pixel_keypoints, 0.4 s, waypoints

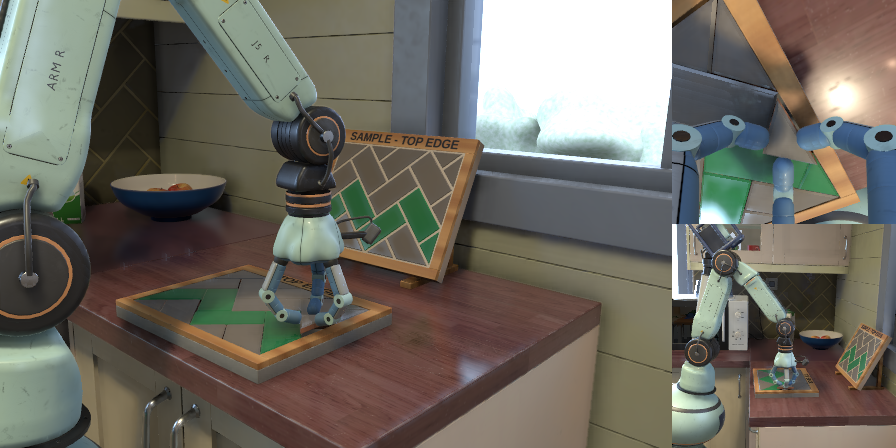R -35 131 866, 0 98 21, -19 21 -96, 25, tips 0 -22 132, 18 10 133, -17 9 133. Base. Camera 359, 1 -98 -22

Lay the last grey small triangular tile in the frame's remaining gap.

R472525503476647495470660511t500503498i495498497m504499498 B500500500
